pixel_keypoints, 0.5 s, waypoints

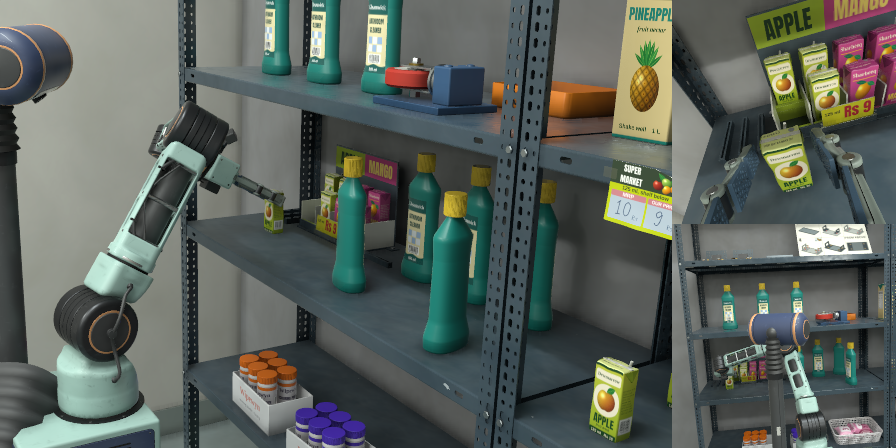R -157 -67 1977, 72 37 59, 54 23 -81, 66. Base. Camera 532, 3 -97 -25

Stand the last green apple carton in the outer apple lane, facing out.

R391423500425450495438459504 B500500500
